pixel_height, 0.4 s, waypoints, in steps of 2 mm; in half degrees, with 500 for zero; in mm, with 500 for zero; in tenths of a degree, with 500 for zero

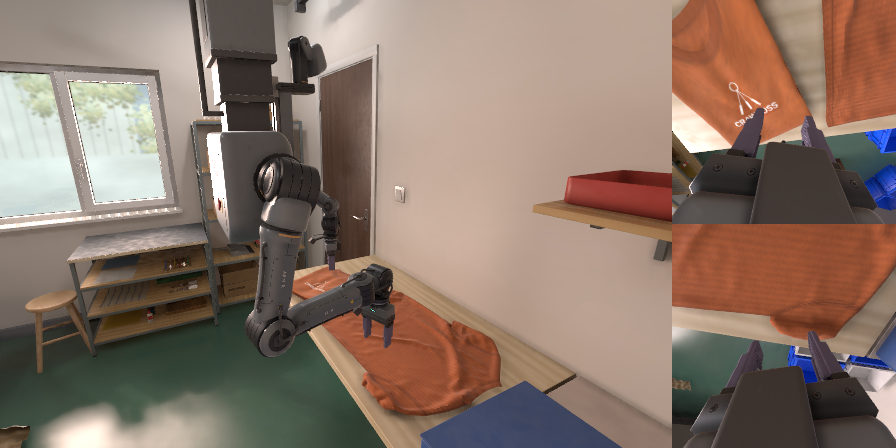R 120 628 894, 0 100 0, 74 0 -67, 66. L -33 609 1437, 0 100 0, 10 0 -100, 55. Base. Camera 1587, 0 27 96, 100 2 0

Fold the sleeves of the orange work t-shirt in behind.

R383357468500448500500 L325276476500553500500 B500500500
